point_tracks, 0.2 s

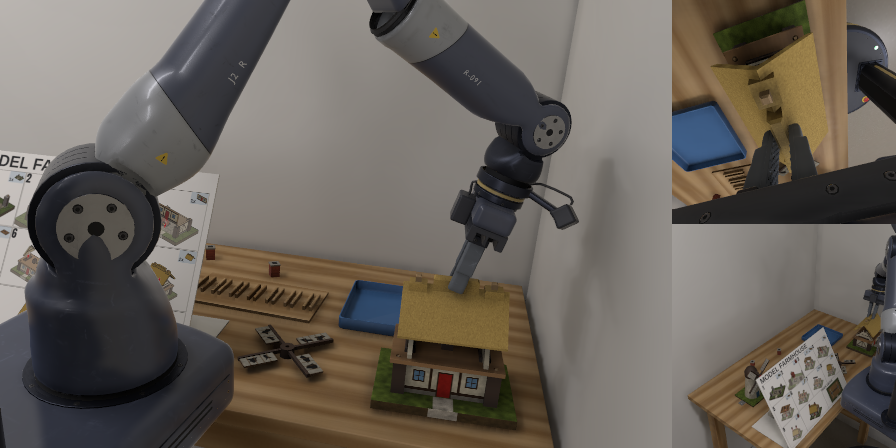R 162 75 796, -33 88 35, -18 31 -94, 13. Base. Camera 1305, 6 -95 -32
0: (494.6, 199.1, 0.754)
1: (456.5, 274.4, 0.812)
2: (456.8, 284.3, 0.780)
base: (0.000, 0.000, 0.000)

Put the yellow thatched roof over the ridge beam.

0: (491.5, 209.2, 0.758)
1: (453.8, 284.5, 0.812)
2: (454.1, 292.7, 0.787)
